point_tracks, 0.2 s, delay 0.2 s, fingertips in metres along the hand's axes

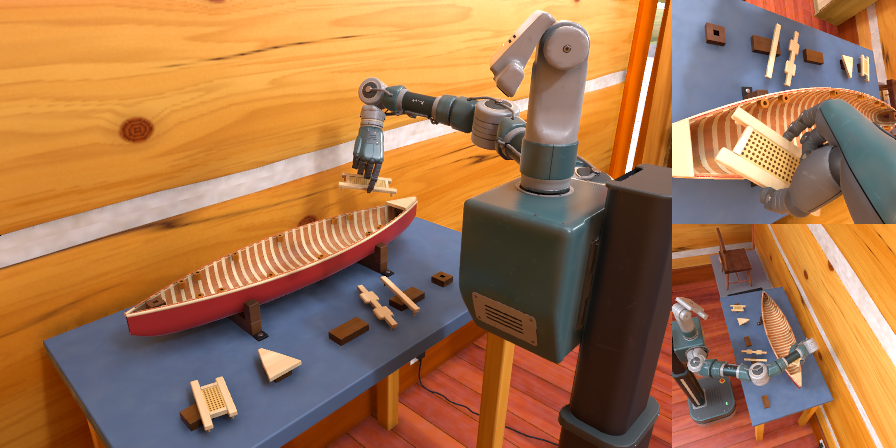R 87 -113 1384, -15 79 59, 0 60 -80, 38, tips 15 11 124, 15 83 125, 6 45 62, -10 43 56, -22 42 51. Base. Camera 650, -3 -92 -40
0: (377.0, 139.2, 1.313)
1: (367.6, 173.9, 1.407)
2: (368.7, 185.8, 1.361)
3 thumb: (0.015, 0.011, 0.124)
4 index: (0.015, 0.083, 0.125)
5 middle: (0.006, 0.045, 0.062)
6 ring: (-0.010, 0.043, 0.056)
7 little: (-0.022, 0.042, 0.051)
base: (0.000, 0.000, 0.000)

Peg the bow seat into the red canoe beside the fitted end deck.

0: (369.9, 142.4, 1.307)
1: (365.6, 181.6, 1.388)
2: (361.6, 188.7, 1.353)
3 thumb: (0.016, 0.027, 0.123)
4 index: (0.016, 0.066, 0.123)
5 middle: (0.006, 0.045, 0.063)
7 little: (-0.021, 0.042, 0.051)
